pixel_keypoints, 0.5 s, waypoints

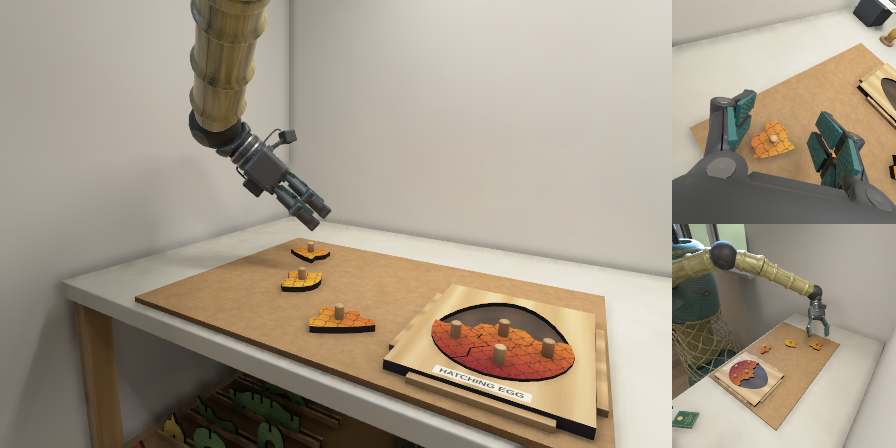R -42 -24 786, 71 64 28, 17 23 -96, 78. Camera 256, 3 -97 -23

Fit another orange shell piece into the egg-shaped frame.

R429435512475494489479505536
